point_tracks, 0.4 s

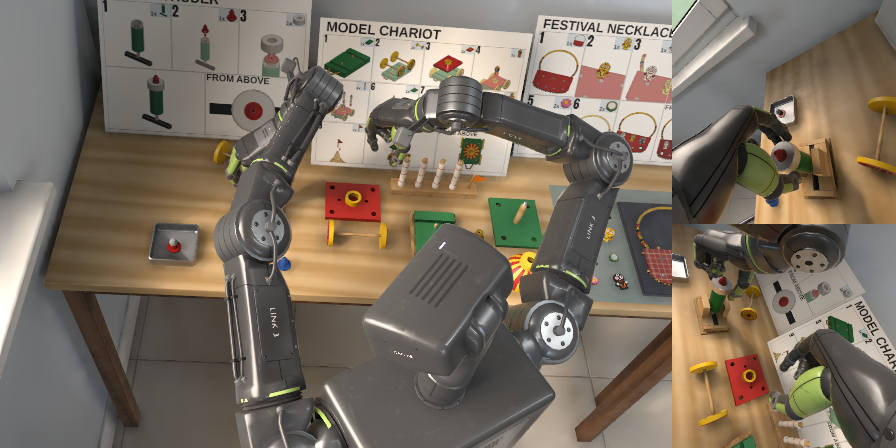R 87 -128 1254, -9 59 81, -69 -62 37, 17, tips 15 25 124, 15 69 125, 6 44 74, -9 40 66, -21 39 59. L -145 -90 1292, -7 59 81, 93 -25 26, 41, tips 15 -19 124, 24 -74 125, 7 -75 125, -10 -40 65, -21 -39 59. Base. Camera 1132, 9 -58 -81
0: (394.0, 102.9, 1.157)
1: (390.9, 157.5, 1.247)
2: (376.1, 145.6, 1.261)
3: (0.015, 0.025, 0.124)
4: (0.015, 0.069, 0.125)
5: (0.006, 0.044, 0.074)
6: (-0.009, 0.040, 0.066)
7: (-0.021, 0.039, 0.059)
10: (255.1, 128.9, 1.195)
11: (272.2, 170.6, 1.300)
12: (240.5, 178.0, 1.284)
13: (0.015, -0.019, 0.124)
14: (0.024, -0.074, 0.125)
15: (0.007, -0.075, 0.125)
16: (-0.010, -0.040, 0.065)
17: (-0.021, -0.039, 0.059)
base: (0.000, 0.000, 0.000)

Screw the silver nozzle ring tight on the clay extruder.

0: (393.9, 102.9, 1.158)
1: (390.6, 157.5, 1.247)
2: (375.9, 145.6, 1.261)
3: (0.015, 0.024, 0.124)
5: (0.006, 0.043, 0.074)
6: (-0.010, 0.040, 0.066)
10: (255.1, 129.0, 1.196)
11: (269.9, 171.4, 1.299)
12: (242.8, 177.4, 1.286)
13: (0.015, -0.024, 0.124)
14: (0.024, -0.069, 0.125)
15: (0.006, -0.070, 0.125)
16: (-0.010, -0.040, 0.066)
